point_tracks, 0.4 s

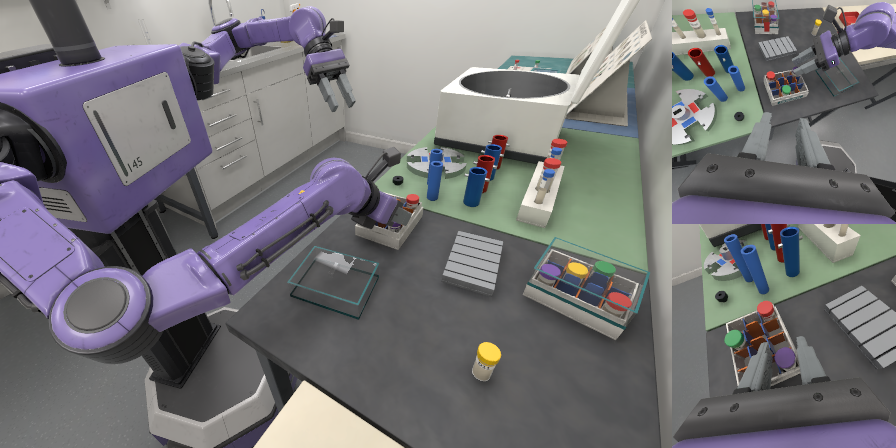R 125 -22 684, 59 19 78, 67 42 -61, 36. L 14 -290 784, 40 91 -7, -87 35 -36, 36. Camera 482, -6 -79 -61
0: (364.7, 198.5, 0.590)
1: (384.6, 207.3, 0.702)
2: (405.7, 218.1, 0.667)
10: (321.2, 57.4, 0.793)
11: (330.7, 104.1, 0.774)
12: (351.0, 99.1, 0.794)

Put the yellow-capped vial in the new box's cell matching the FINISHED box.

0: (375.2, 197.0, 0.519)
1: (400.6, 208.7, 0.625)
2: (423.2, 222.4, 0.587)
10: (321.1, 57.4, 0.793)
11: (330.7, 104.1, 0.774)
12: (351.0, 99.0, 0.794)
